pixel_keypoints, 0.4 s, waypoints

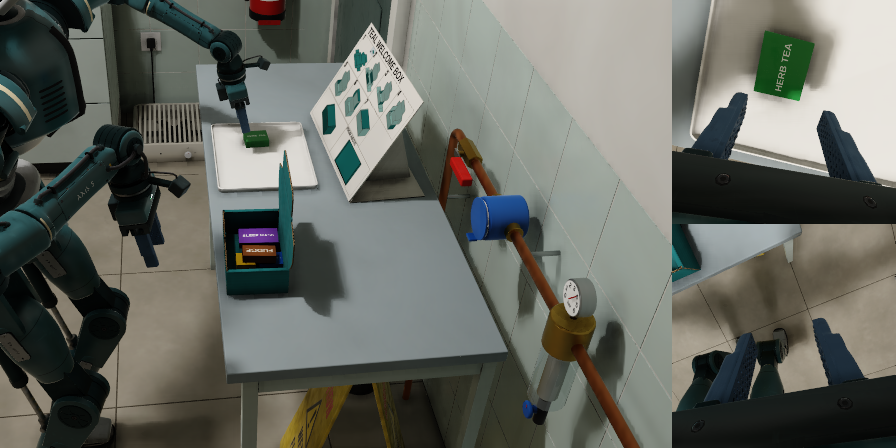R -310 43 1434, 14 79 60, 1 60 -80, 50. L -235 -261 2123, 12 76 64, 25 60 -76, 62. Base. Camera 1948, 7 -79 -60

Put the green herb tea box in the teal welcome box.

L410303518421376517416351517
